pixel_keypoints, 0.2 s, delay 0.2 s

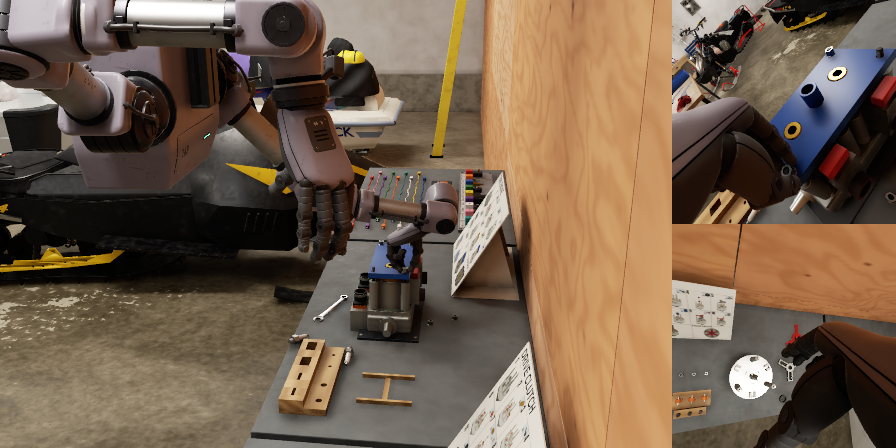R -37 -8 930, -33 75 57, 63 63 -46, 96, tips 15 -12 123, 26 105 124, 5 106 125, -16 106 122, -40 102 103. L 178 109 1962, 3 94 34, 86 15 -49, 10, tips 15 -32 124, 21 -56 126, 5 -56 126, -11 -40 66, -27 -38 60. Base. Camera 1753, -2 -94 -33

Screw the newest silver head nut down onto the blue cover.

R501369499439445499497534499t500500500 L568497500569564499565560500t501489497i499507497m500504497r500500497l500500498 B500500500
